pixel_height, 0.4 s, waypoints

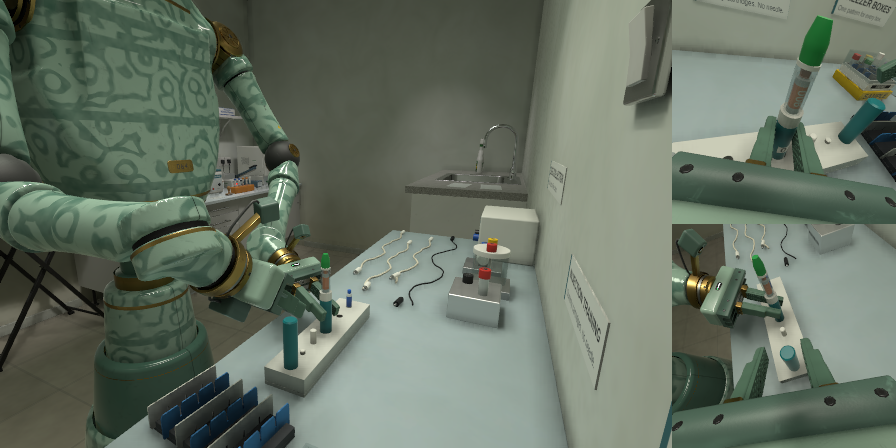R -73 228 467, 40 64 66, 85 1 -53, 40. L -14 295 581, 63 34 -70, -75 0 -66, 20. Base. Camera 365, 0 23 97, 100 -1 0

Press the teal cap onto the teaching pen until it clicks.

R291332083499500500500 L326309070500500500496 B500500500
